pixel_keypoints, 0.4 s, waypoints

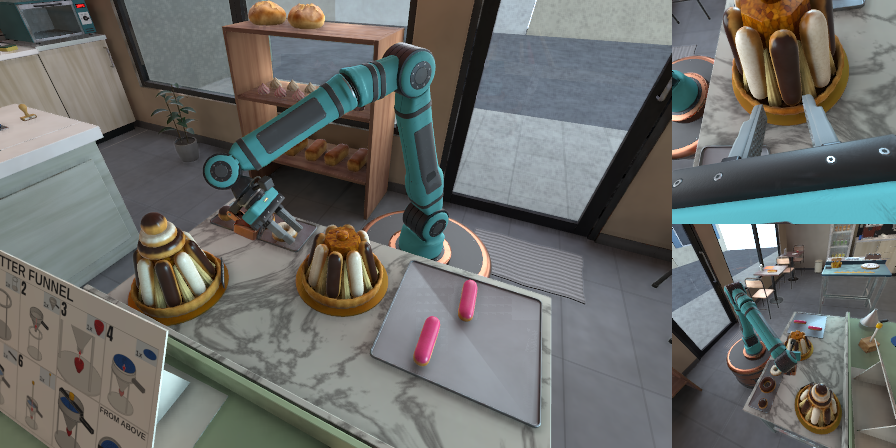R -108 23 857, 72 66 21, -29 57 -77, 42. Camera 1444, 0 -78 -62

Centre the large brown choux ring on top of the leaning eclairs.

R416415543434470574429484570
